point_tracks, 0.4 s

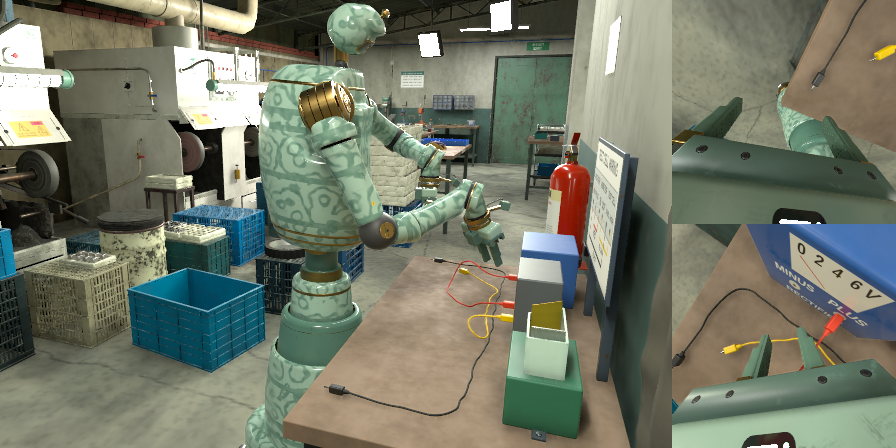R 434 98 1448, 40 82 40, 45 21 -87, 36. L 302 -5 1711, 0 97 23, -16 23 -96, 110. Base. Camera 510, 0 -97 -23
0: (478.5, 222.8, 1.399)
1: (484.1, 255.6, 1.472)
2: (498.4, 261.0, 1.423)
10: (428.5, 185.4, 1.682)
11: (426.9, 226.2, 1.648)
12: (426.7, 217.2, 1.773)
base: (0.000, 0.000, 0.000)

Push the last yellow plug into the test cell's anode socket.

0: (479.2, 222.6, 1.407)
1: (477.4, 254.9, 1.487)
2: (495.3, 259.2, 1.448)
